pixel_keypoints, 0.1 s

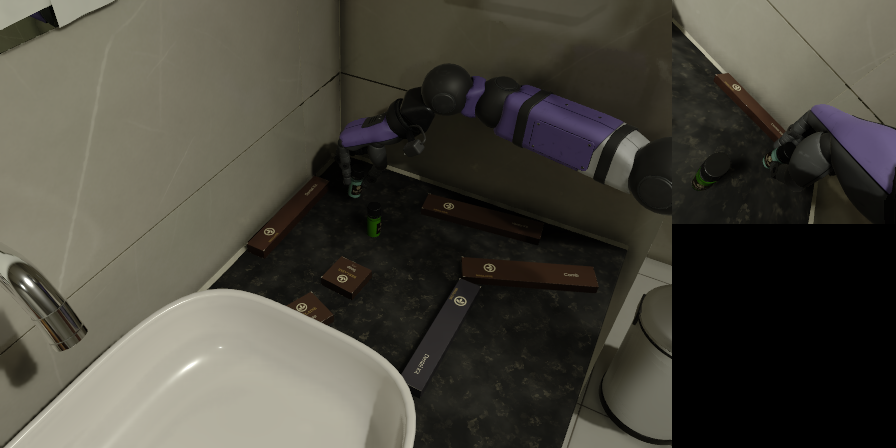R 34 -81 1040, -10 70 70, -93 -31 18, 14, tips 15 29 122, 24 58 122, 7 58 123, -8 28 64, -17 31 56. Camera 703, -1 -74 -67

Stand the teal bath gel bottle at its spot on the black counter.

R527345500523432501513426499t501512497i498496499m499493497r500500499l500500501
